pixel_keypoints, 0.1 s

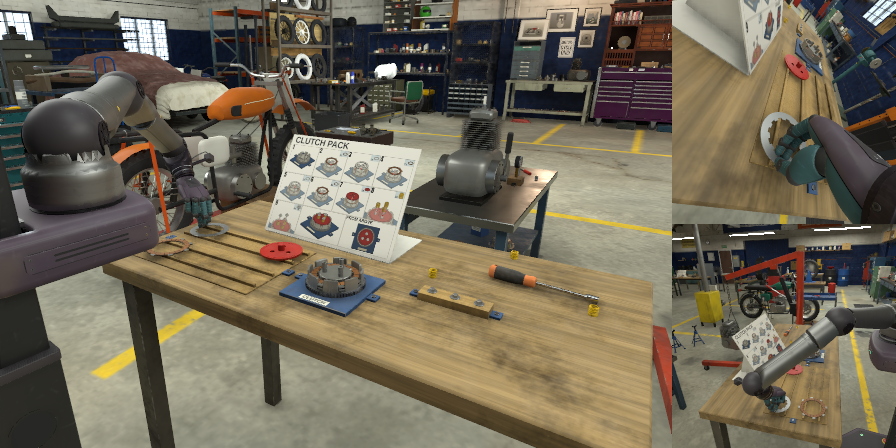R -398 -6 1380, -3 95 32, 70 25 -67, 1, tips 15 40 123, 23 56 123, 6 56 125, -10 40 59, -21 40 53. Base. Camera 489, 0 -94 -34

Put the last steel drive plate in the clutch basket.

R363437499365495497366497501t502517493i499496498m499490495r500500499l500501498 B500500500
